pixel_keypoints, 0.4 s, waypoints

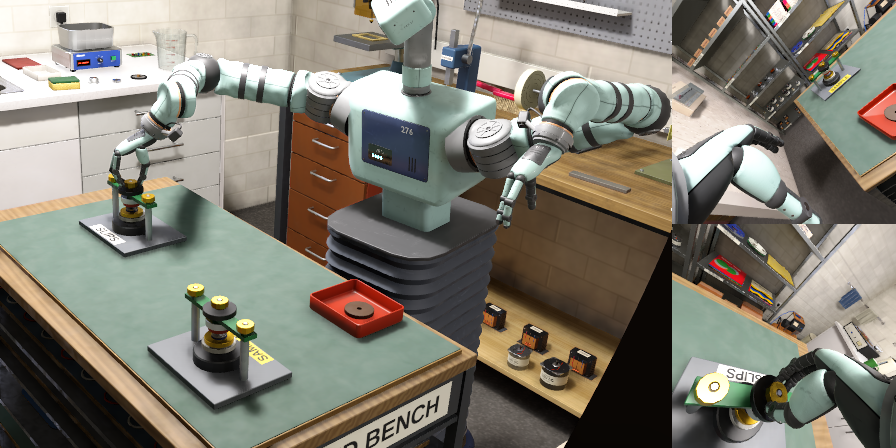R -434 -90 1725, -6 92 39, -99 1 -16, 20, tips 13 24 104, 20 57 105, 5 55 105. L 296 -20 1326, -7 92 40, 64 -26 72, 81, tips 13 10 103, 18 -89 104, 3 -90 105. Camera 767, 7 -92 -40

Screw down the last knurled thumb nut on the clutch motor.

R294354498300437493292433504t501513496i499492498m500494498 L691376500
